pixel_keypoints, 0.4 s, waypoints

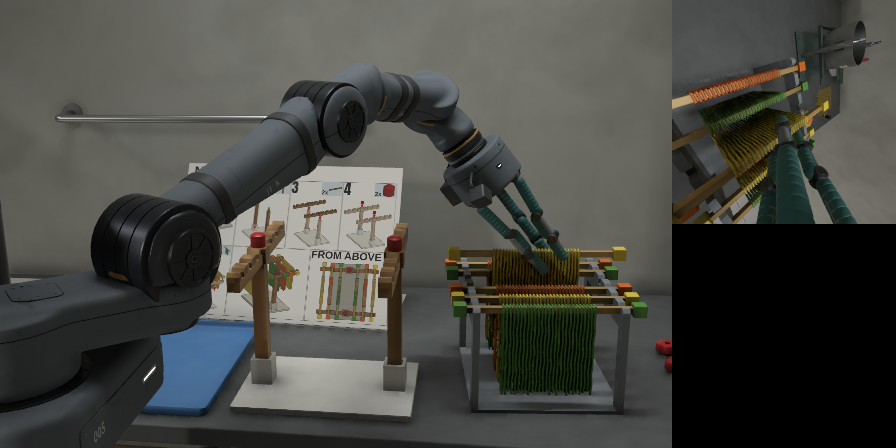R 320 49 1287, 63 76 16, 71 -64 29, 24. Base. Camera 581, -2 -97 -26

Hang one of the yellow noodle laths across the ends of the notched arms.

R646344469686453470704427469 B500500500
